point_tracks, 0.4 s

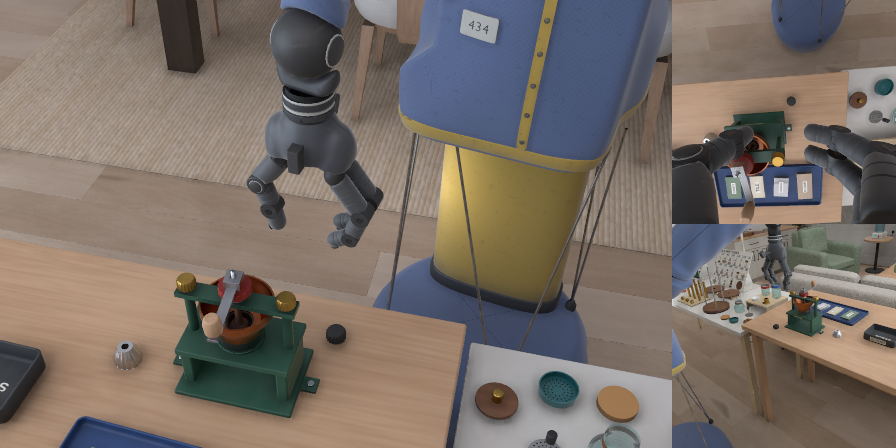R -29 2 1027, 1 74 67, 93 25 -29, 64, tips 0 -51 177, 15 33 161, -15 37 166. Camera 925, 0 -74 -67
0: (309.7, 149.8, 0.947)
1: (282.9, 216.9, 1.039)
2: (342.7, 233.1, 1.016)
3: (0.000, -0.051, 0.177)
4: (0.015, 0.033, 0.161)
5: (-0.015, 0.037, 0.166)

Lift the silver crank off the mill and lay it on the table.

0: (288.8, 148.8, 0.930)
1: (272.9, 220.2, 1.018)
2: (313.3, 230.2, 1.004)
3: (0.000, -0.032, 0.159)
4: (0.015, 0.024, 0.160)
5: (-0.015, 0.025, 0.160)
